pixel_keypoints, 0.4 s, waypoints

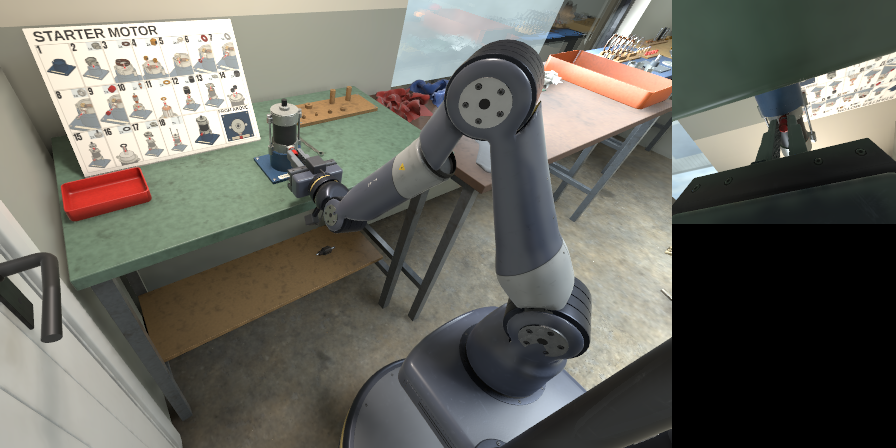R -94 -160 792, -51 -63 58, -86 29 -43, 13. Base. Camera 1353, 9 -72 -69

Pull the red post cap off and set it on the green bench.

R490450475469401476460406480
